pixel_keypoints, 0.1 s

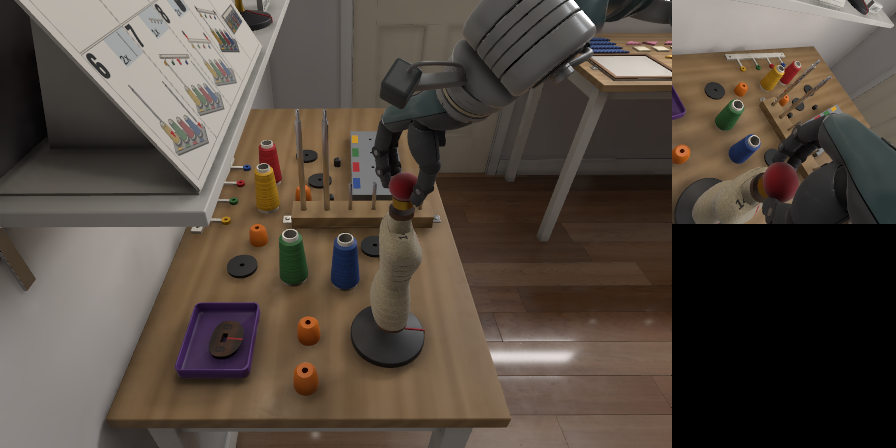R 83 -46 513, 2 78 63, -48 -54 68, 32, tips 15 24 124, 24 71 125, 6 71 125, -10 43 56, -22 41 51. Base. Camera 591, -1 -77 -63

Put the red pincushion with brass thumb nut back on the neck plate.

R577295502577452512558430492t501508499i499497500m500495499r500500500l500500500 B500500500
